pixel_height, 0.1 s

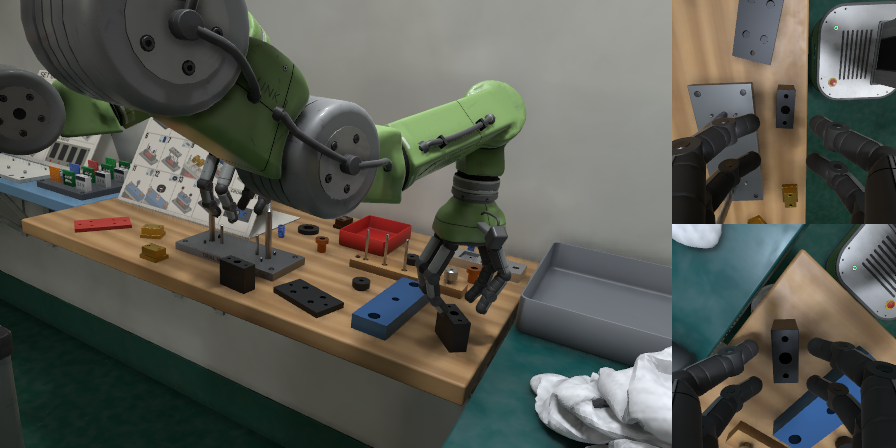R 193 320 656, 0 100 0, -98 0 -17, 40, tips 18 -28 146, 18 28 147, -18 28 147, -18 -28 147. L -142 249 797, 0 100 0, -57 0 -82, 41, tips 18 28 147, 18 -28 146, -18 -28 146, -18 28 146. Base. Camera 388, 2 32 95, 100 -7 0

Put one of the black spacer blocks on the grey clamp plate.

R456298069t500500500i500500500m500500500r500500500 L237232097500502500501i500500500m500500500r500500500 B500500500
